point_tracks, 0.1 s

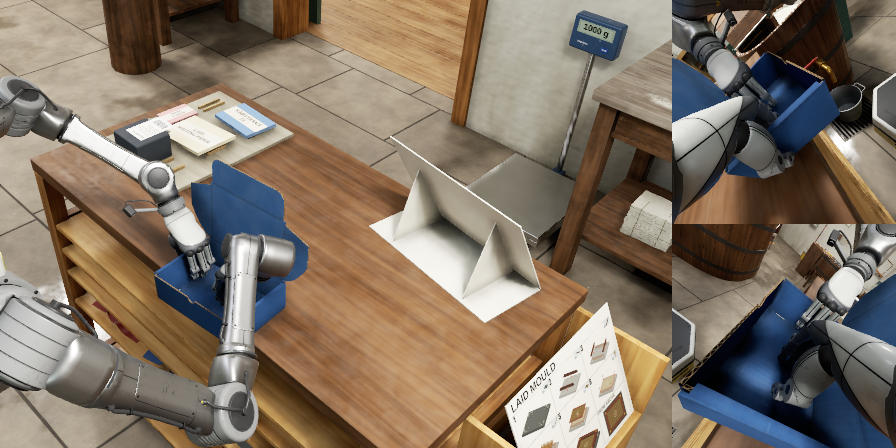R -229 183 1628, -5 77 64, -77 -44 47, 35, tips 15 28 133, 25 78 135, 6 79 135, -12 81 131. L -343 107 1706, 0 74 67, -70 -48 53, 16, tips 17 -39 132, 25 -72 136, 6 -70 135, -11 -67 131. Base. Camera 1189, 5 -78 -63
0: (231.0, 265.1, 1.551)
1: (241.9, 310.1, 1.615)
2: (224.9, 298.2, 1.641)
3: (0.015, 0.028, 0.133)
4: (0.025, 0.078, 0.135)
5: (0.006, 0.079, 0.135)
6: (-0.012, 0.081, 0.131)
10: (183.0, 230.8, 1.626)
11: (185.5, 264.4, 1.715)
12: (194.5, 272.2, 1.697)
13: (0.017, -0.039, 0.132)
14: (0.025, -0.072, 0.136)
15: (0.006, -0.070, 0.135)
16: (-0.011, -0.067, 0.131)
base: (0.000, 0.000, 0.000)

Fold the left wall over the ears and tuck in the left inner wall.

0: (231.5, 271.5, 1.560)
1: (243.7, 317.1, 1.621)
2: (224.7, 303.9, 1.651)
3: (0.014, 0.023, 0.134)
4: (0.025, 0.080, 0.136)
5: (0.006, 0.080, 0.136)
6: (-0.012, 0.080, 0.131)
10: (183.3, 228.5, 1.624)
11: (187.8, 264.0, 1.709)
12: (192.9, 268.3, 1.699)
13: (0.018, -0.061, 0.123)
14: (0.023, -0.050, 0.129)
15: (0.006, -0.060, 0.132)
16: (-0.011, -0.064, 0.130)
